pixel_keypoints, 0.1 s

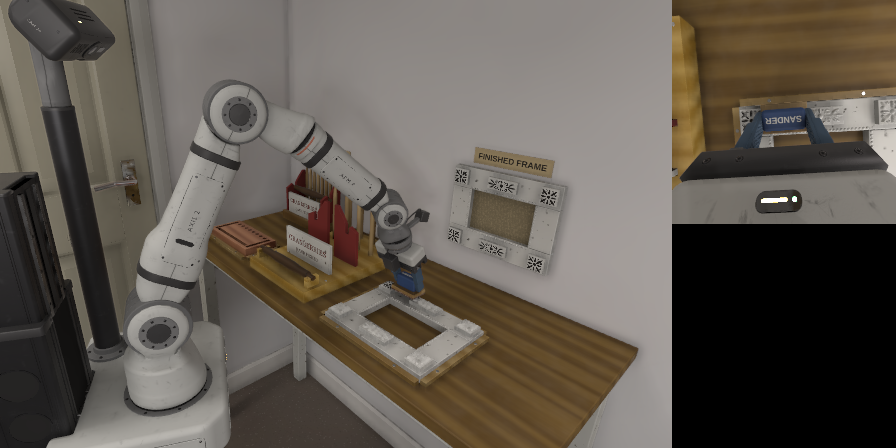R 176 138 1029, 29 75 59, 66 29 -69, 55. Base. Camera 564, 2 -93 -36

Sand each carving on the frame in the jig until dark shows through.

R572540477571586476592603482 B500500500
